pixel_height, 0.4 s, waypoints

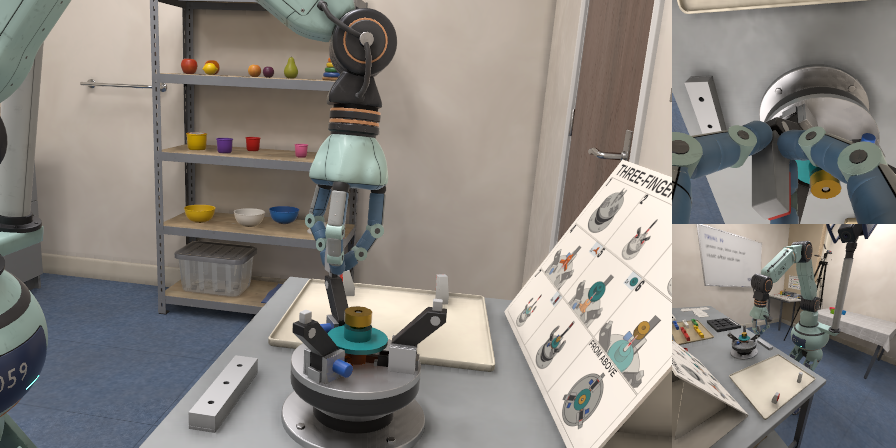R 15 215 701, -5 99 -12, 72 -5 -69, 10, tips 0 -17 145, 4 2 144, -14 9 146. Base. Camera 372, 1 24 97, 100 -4 0

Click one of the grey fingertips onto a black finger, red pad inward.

R339269144499500500490t500516492i486492491m519485487 B500500500
